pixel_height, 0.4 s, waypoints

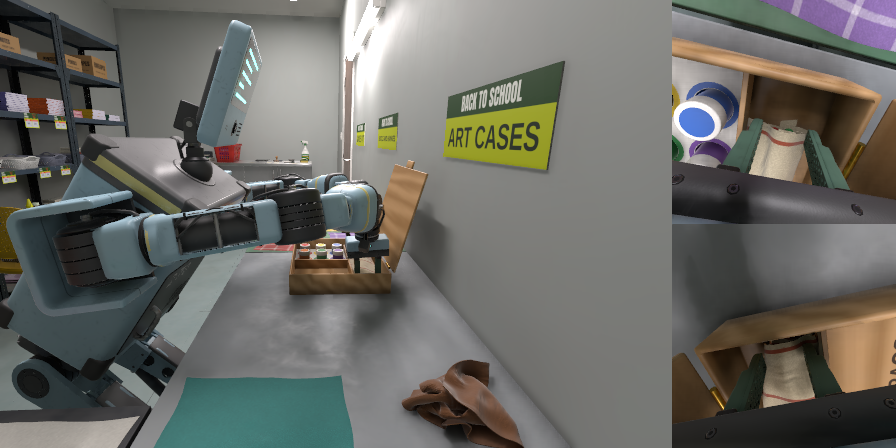R 94 372 907, 6 99 10, -100 7 -7, 42. L 81 370 1132, 5 100 -5, 100 -5 7, 47. Base. Camera 398, 0 23 97, 100 -2 0

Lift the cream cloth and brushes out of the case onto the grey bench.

L357251029501500500501 B500500500
